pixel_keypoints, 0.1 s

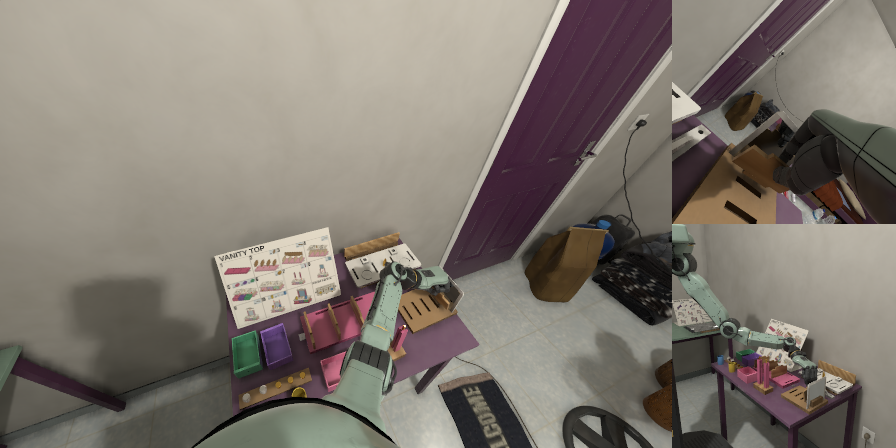R 388 254 972, 44 70 56, 86 -52 -3, 0, tips 19 45 148, 22 67 150, 8 53 77, -13 51 68. Base. Head -23 43. Camera 955, 0 -73 -69

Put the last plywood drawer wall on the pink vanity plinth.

R586570495591600494596596494t501509497i502492497m500500499r500500499 B500500500 E500500
